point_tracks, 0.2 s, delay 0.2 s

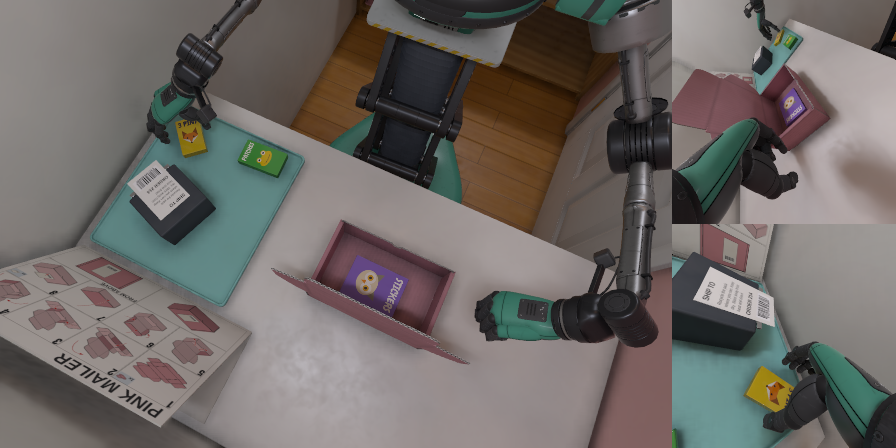R -335 -206 940, 3 26 96, -95 30 -5, 79, tips 15 0 125, 21 93 126, 4 94 126, -12 94 122, -28 95 107. L 279 174 747, -8 50 86, 93 35 -12, 18, tips 15 -24 124, 15 -70 125, 6 -44 74, -10 -40 66, -22 -39 60. Base. Camera 1696, -1 -29 -96
0: (161.6, 101.3, 0.824)
1: (206.0, 124.0, 0.943)
2: (162.9, 136.7, 0.937)
3: (0.015, 0.000, 0.125)
4: (0.021, 0.093, 0.126)
5: (0.004, 0.094, 0.126)
6: (-0.012, 0.094, 0.122)
7: (-0.028, 0.095, 0.107)
10: (524.5, 297.8, 0.643)
11: (503.6, 325.6, 0.745)
12: (482.6, 317.5, 0.749)
13: (0.015, -0.024, 0.124)
14: (0.015, -0.070, 0.125)
15: (0.006, -0.044, 0.074)
16: (-0.010, -0.040, 0.066)
17: (-0.022, -0.039, 0.060)
base: (0.000, 0.000, 0.000)

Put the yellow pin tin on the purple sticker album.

0: (169.0, 110.3, 0.860)
1: (210.5, 131.7, 0.979)
2: (168.9, 143.9, 0.972)
5: (0.004, 0.093, 0.125)
10: (524.4, 297.8, 0.644)
11: (503.6, 325.6, 0.745)
12: (482.5, 317.4, 0.749)
17: (-0.021, -0.039, 0.060)
